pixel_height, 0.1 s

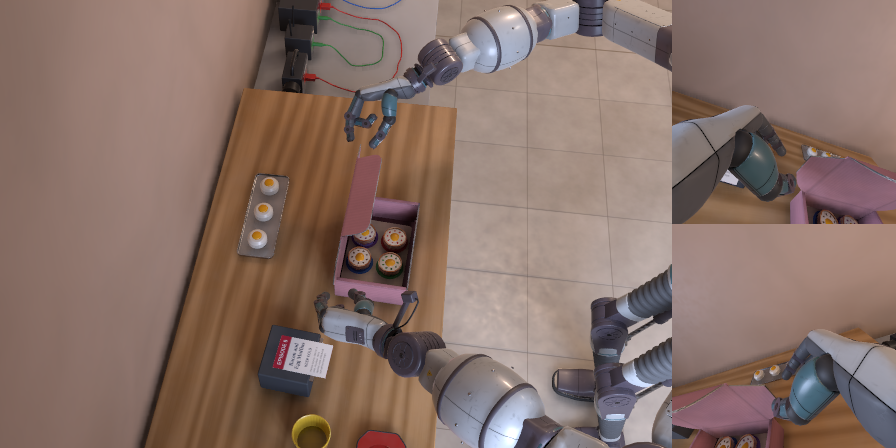R 51 1394 1172, -31 58 -75, -92 1 39, 20, tips 22 30 153, 23 86 155, 9 54 93. L -5 1396 749, -11 58 81, 99 0 13, 20, tips 21 -30 153, 22 -87 155, 9 -54 93. Base. Camera 1582, -1 83 55, 100 1 0

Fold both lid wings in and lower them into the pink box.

R362133189500504500499t500500500i500500500m500500500 L334293186500503500499t500500500i500500500m499500500 B500500500
